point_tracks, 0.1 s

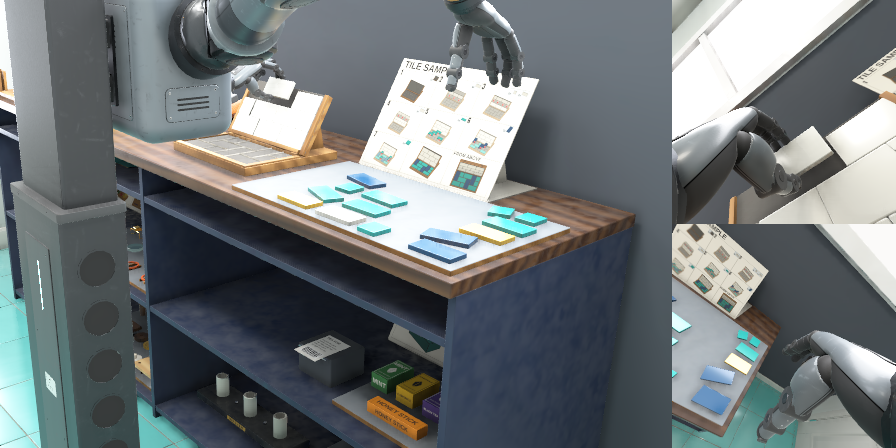R 229 -234 1292, -2 95 32, 77 -19 61, 96, tips 17 -13 122, 29 106 123, 6 107 125, -18 107 121. L -167 -374 2138, 64 31 70, -40 91 -4, 46, tips 16 -13 124, 26 -75 125, 6 -75 125, -13 -42 57. Base. Camera 528, 3 -94 -33
0: (481.3, 3.1, 1.254)
1: (451.3, 82.4, 1.257)
2: (498.6, 76.8, 1.327)
3: (0.017, -0.013, 0.122)
4: (0.029, 0.106, 0.123)
5: (0.006, 0.107, 0.125)
6: (-0.018, 0.107, 0.121)
10: (240.9, 64.0, 2.053)
11: (268.2, 95.1, 2.137)
12: (278.0, 73.0, 2.139)
13: (0.016, -0.013, 0.124)
14: (0.026, -0.075, 0.125)
15: (0.006, -0.075, 0.125)
16: (-0.013, -0.042, 0.057)
base: (0.000, 0.000, 0.000)

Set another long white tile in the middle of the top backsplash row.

0: (481.6, 3.3, 1.253)
1: (451.6, 82.7, 1.256)
2: (498.8, 77.0, 1.327)
10: (243.2, 64.7, 2.060)
11: (271.4, 93.1, 2.144)
12: (278.9, 76.0, 2.146)
13: (0.017, -0.024, 0.123)
14: (0.026, -0.070, 0.124)
15: (0.006, -0.070, 0.124)
16: (-0.013, -0.041, 0.057)
